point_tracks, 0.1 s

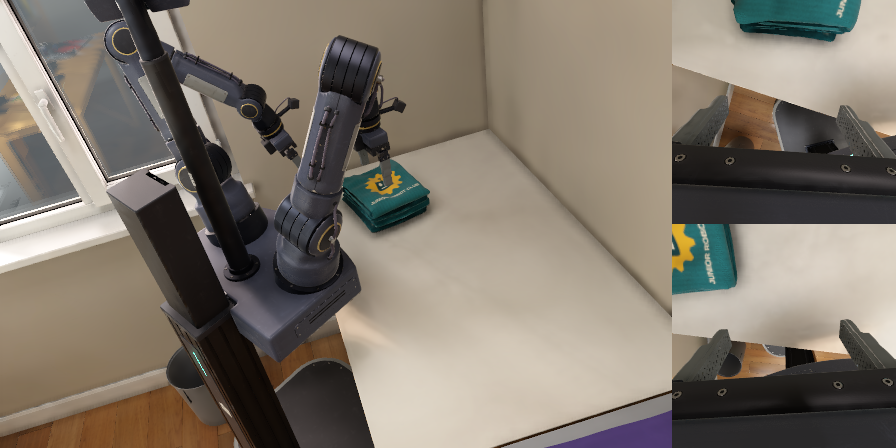R 98 -133 1392, 21 77 60, 42 49 -77, 110. L -107 -169 1557, 46 61 64, 42 49 -76, 110. Base. Camera 1048, -20 -77 -60
0: (366.3, 126.0, 1.320)
1: (362.7, 158.3, 1.442)
2: (387.6, 180.1, 1.342)
10: (272.7, 130.3, 1.480)
11: (305.1, 171.3, 1.508)
12: (287.6, 152.2, 1.607)
base: (0.000, 0.000, 0.000)

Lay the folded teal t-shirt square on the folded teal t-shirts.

done
